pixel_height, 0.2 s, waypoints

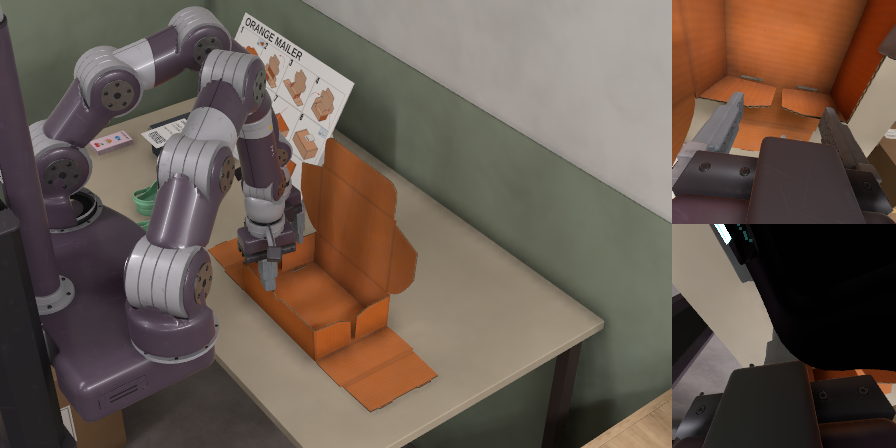R -124 1259 1510, 0 100 0, 92 0 40, 0. L -115 1264 1627, 1 100 1, -81 1 -58, 88. Base. Camera 1349, 0 60 80, 100 0 0

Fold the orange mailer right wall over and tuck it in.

R277279110500501499500 L275248074499499501497 B501500500
